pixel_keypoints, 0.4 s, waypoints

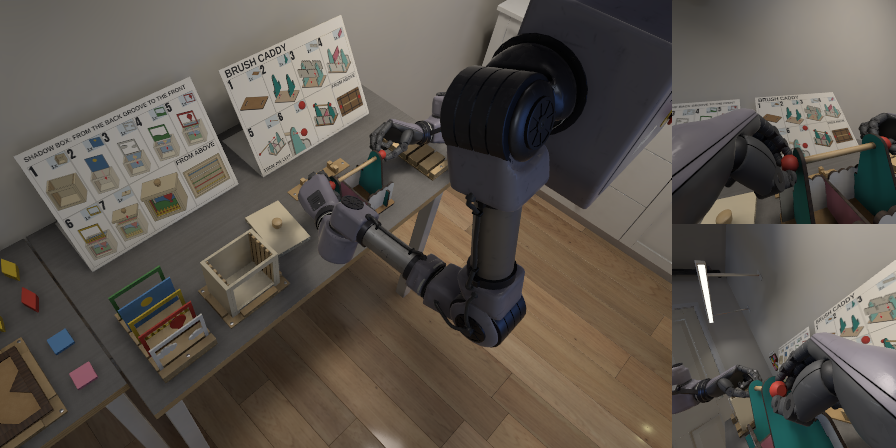R 118 -181 1248, -51 76 -41, -78 -61 -16, 16, tips 14 31 123, 22 63 126, 5 60 124, -11 40 63, -27 38 57. L -17 -85 1163, 14 -14 98, 58 82 3, 15, tips 14 -32 124, 22 -64 125, 5 -61 125, -12 -43 56, -28 -40 51. Base. Camera 1828, 5 -61 -79

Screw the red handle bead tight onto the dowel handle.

R565358520550395494542392506t504522493i499484495m500492497r500500495l500500497 L484450500494450500490439500t505477491i498520492m500503499r500501501l500501501 B500500500
